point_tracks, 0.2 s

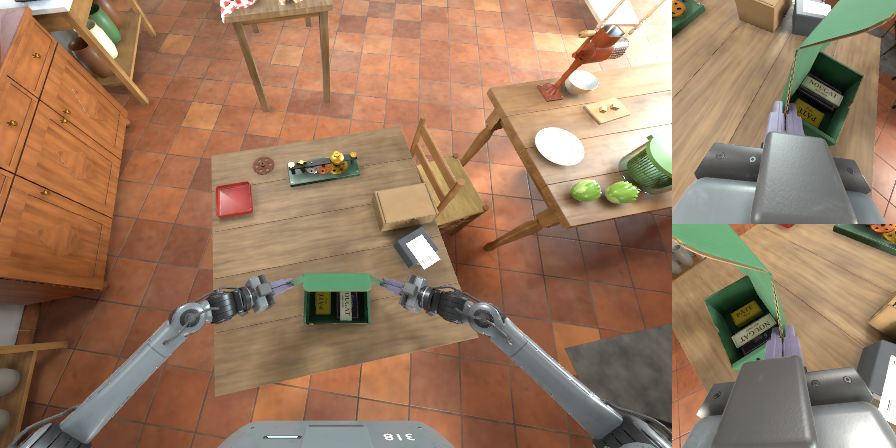R 160 192 791, -74 -13 66, 43 -85 31, 6. L -153 193 791, 74 -13 66, 44 84 -31, 6. Base. Head 0 69. Camera 986, 0 -36 -93
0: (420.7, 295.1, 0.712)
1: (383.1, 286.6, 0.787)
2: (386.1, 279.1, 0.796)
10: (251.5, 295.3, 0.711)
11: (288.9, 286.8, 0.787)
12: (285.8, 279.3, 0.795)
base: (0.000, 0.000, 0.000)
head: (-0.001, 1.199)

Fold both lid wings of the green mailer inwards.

0: (408.1, 312.3, 0.695)
1: (377.1, 290.2, 0.783)
2: (381.5, 285.9, 0.788)
10: (264.2, 312.7, 0.695)
11: (294.9, 290.4, 0.783)
12: (290.5, 286.1, 0.787)
head: (0.002, 1.199)
